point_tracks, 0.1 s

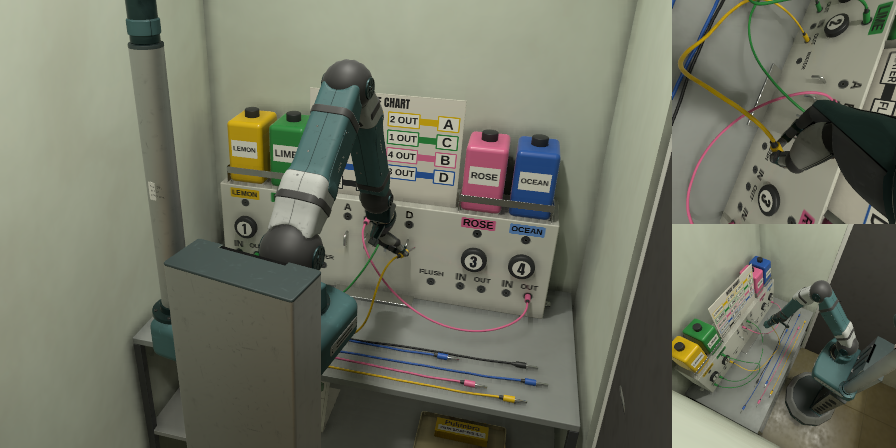R 171 74 1705, 68 61 40, -50 -2 87, 2, tips 14 34 124, 16 58 125, 7 45 63. Base. Camera 1072, 1 -89 -45
0: (370.0, 223.4, 1.656)
1: (402.5, 251.6, 1.695)
2: (397.6, 251.1, 1.714)
3: (0.014, 0.034, 0.124)
4: (0.016, 0.058, 0.125)
5: (0.007, 0.045, 0.063)
base: (0.000, 0.000, 0.000)

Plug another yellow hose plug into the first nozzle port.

0: (352.1, 212.1, 1.655)
1: (384.9, 238.5, 1.702)
2: (379.9, 239.0, 1.718)
3: (0.019, 0.060, 0.114)
4: (0.020, 0.034, 0.114)
